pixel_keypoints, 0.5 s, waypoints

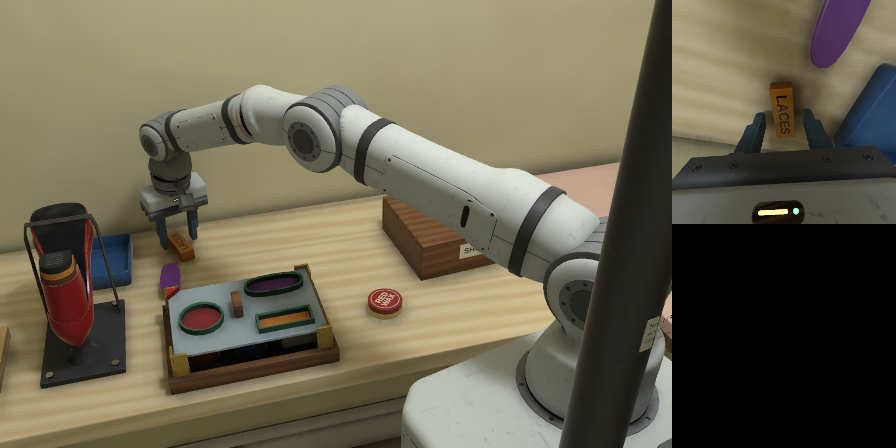R -297 25 1339, -5 77 63, -84 31 -44, 46. Base. Camera 769, -2 -84 -54

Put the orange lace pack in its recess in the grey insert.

R338448503357517502329530504
